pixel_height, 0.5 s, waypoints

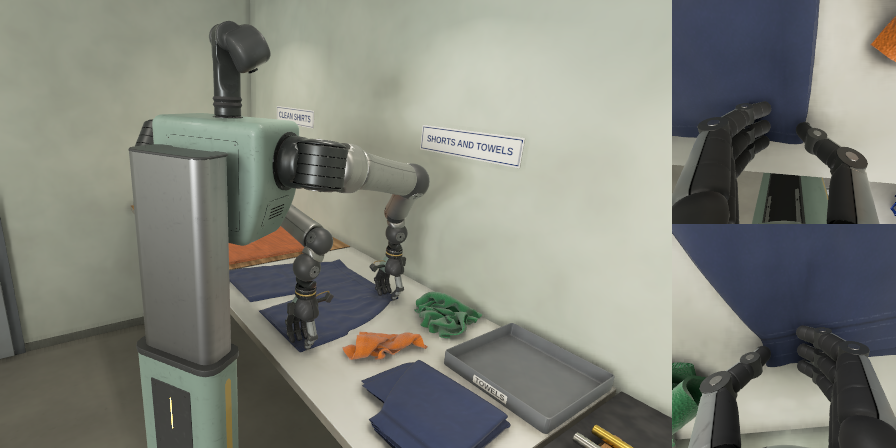R 228 701 1440, -2 100 3, -56 -4 83, 30, tips 0 -25 145, 23 23 147, 0 23 147, -23 23 146. L -62 701 1107, -2 100 4, 55 4 -83, 29, tips 0 23 145, 23 -23 147, 0 -24 147, -23 -24 147. Base. Camera 722, 1 30 95, 100 -5 0

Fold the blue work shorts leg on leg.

R387290023500500500515t500491500i500509500m500509500r500509500 L301337022500500500515t500510500i500492500m500492500r500493500 B500500500
